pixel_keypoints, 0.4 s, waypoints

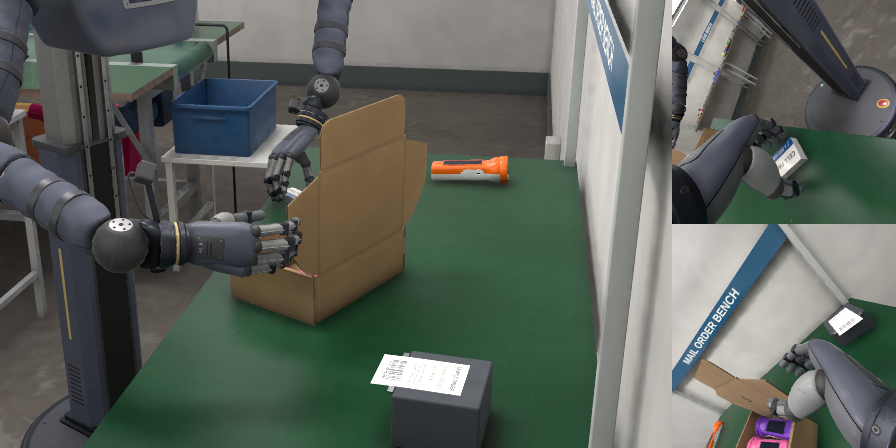R -87 -3 1388, 59 -22 78, 81 24 -54, 48, tips 15 15 124, 21 78 125, 4 78 125, -13 79 121, -28 81 109. L -92 -70 2059, 15 97 18, 83 -22 52, 67, tips 15 -6 125, 21 -88 125, 4 -88 126, -13 -88 121, -27 -90 108. Base. Camera 1478, -1 -93 -37

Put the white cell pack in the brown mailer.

R381525499421487498455503500t500500500i500500500r500500500l500500500 L448367501471445499441456502t500492500i500509500m500509500r500509500l500511501 B500500500
